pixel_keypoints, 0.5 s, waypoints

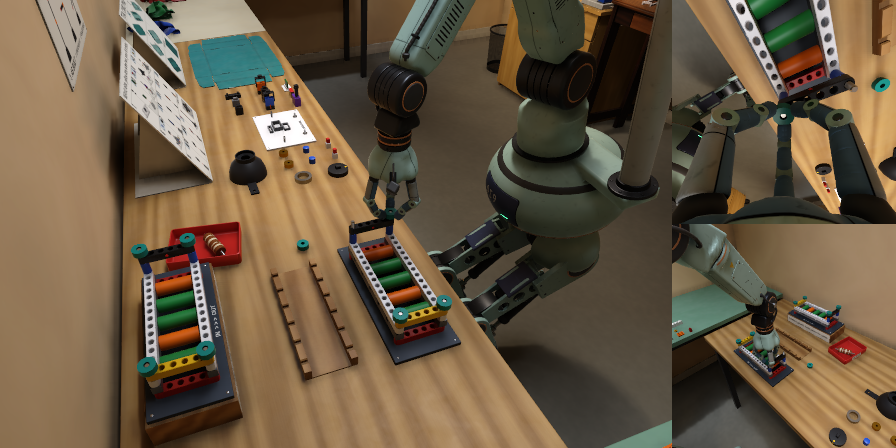R 107 -28 941, 3 77 64, -81 -35 46, 19, tips 0 -18 146, 15 9 146, -15 9 146. Base. Camera 683, -3 -77 -64

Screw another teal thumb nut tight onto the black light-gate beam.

R556399500552483499554472499t500515492i482490489m517486488 B500500500
